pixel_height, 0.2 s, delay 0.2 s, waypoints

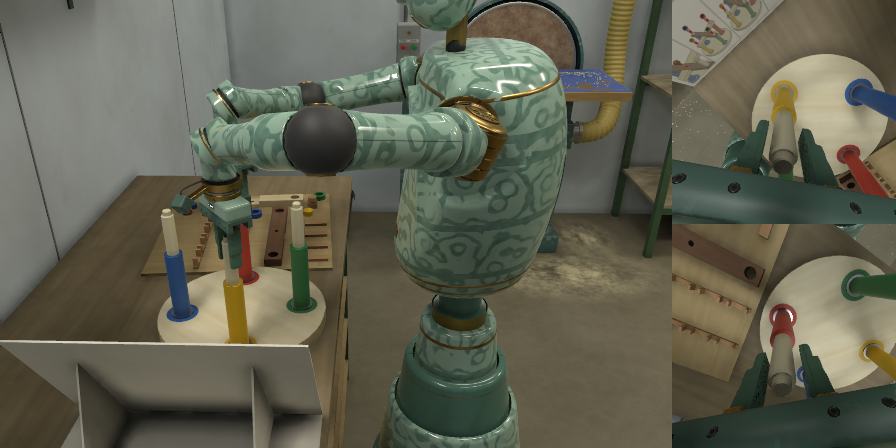R -223 542 1210, 0 100 0, 64 0 -77, 35. L -201 544 963, 0 100 -1, -59 1 81, 35. Base. Camera 769, -1 45 89, 100 2 0

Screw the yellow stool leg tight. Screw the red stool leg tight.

R236198226501402501501 L229256225500402501500 B500500500
